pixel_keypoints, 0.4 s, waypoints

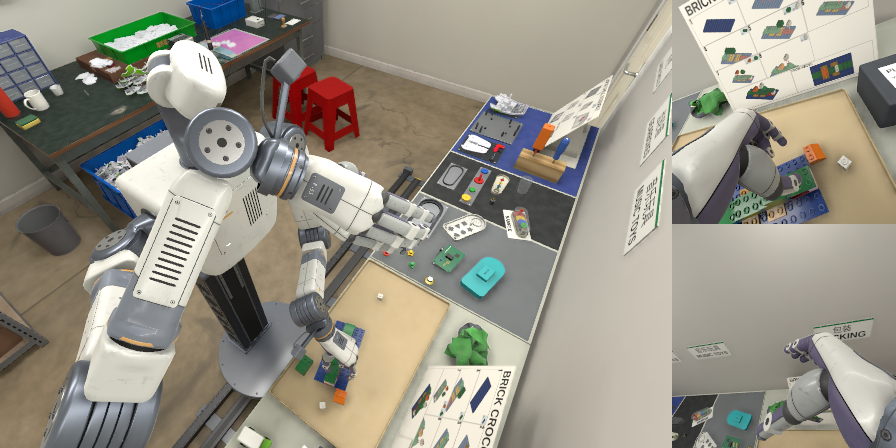R 73 -35 457, 61 2 79, 66 55 -52, 96, tips 15 -12 123, 21 106 124, 4 106 125, -13 107 122, -28 104 102. L 8 401 918, -9 80 59, -94 -26 21, 27, tips 15 -18 124, 15 -76 126, 6 -43 74, -10 -40 66, -22 -40 58. Base. Camera 1052, 0 -64 -77

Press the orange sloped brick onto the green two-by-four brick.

R500446500 L504723458496740483510747485t500500500i500500500m500500501r500500500l501501501 B500500500
